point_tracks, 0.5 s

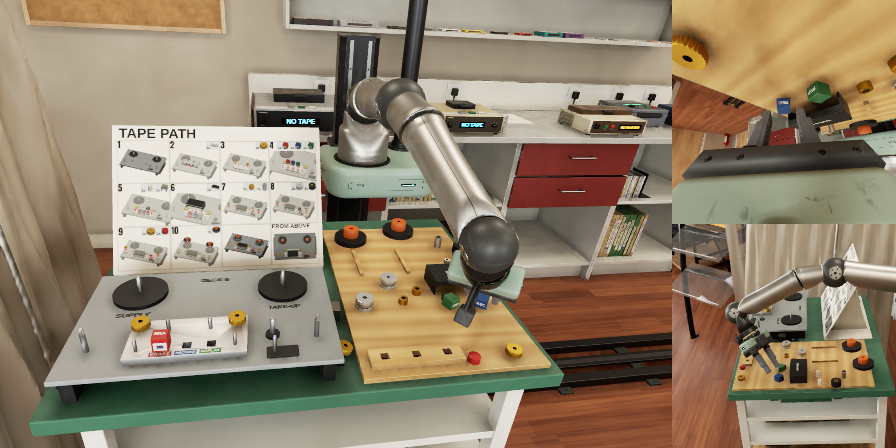R 267 127 792, 26 44 86, -88 -25 39, 35. Base. Camera 509, 5 -89 -45
0: (484.5, 269.9, 0.688)
1: (497.5, 297.6, 0.781)
2: (466.8, 288.0, 0.802)
base: (0.000, 0.000, 0.000)

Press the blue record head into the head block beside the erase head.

0: (483.4, 276.7, 0.716)
1: (496.4, 302.7, 0.809)
2: (466.7, 293.4, 0.830)
